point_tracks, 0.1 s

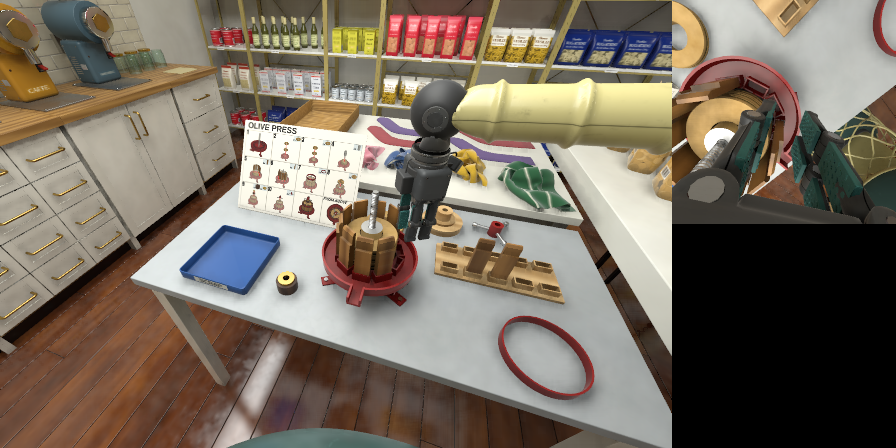R 160 4 572, 1 77 64, 20 63 -75, 30. Head 11 40. Camera 1354, 0 -77 -64
0: (423.9, 174.0, 0.495)
1: (407.6, 217.8, 0.590)
2: (417.5, 233.0, 0.553)
head: (0.186, 0.698)

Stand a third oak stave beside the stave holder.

0: (403.9, 174.5, 0.484)
1: (389.1, 219.1, 0.579)
2: (400.0, 234.4, 0.543)
head: (0.189, 0.696)
